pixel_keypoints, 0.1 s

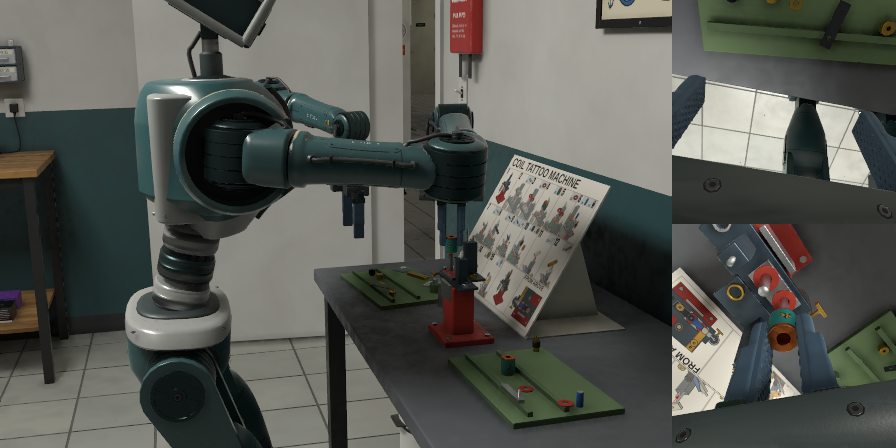R 206 26 1506, 2 97 24, -98 -2 20, 19. L 36 4 1770, 2 98 21, 17 21 -96, 110. Base. Camera 1379, -3 -98 -22

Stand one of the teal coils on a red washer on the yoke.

R614423500622522501604522500 L515417500
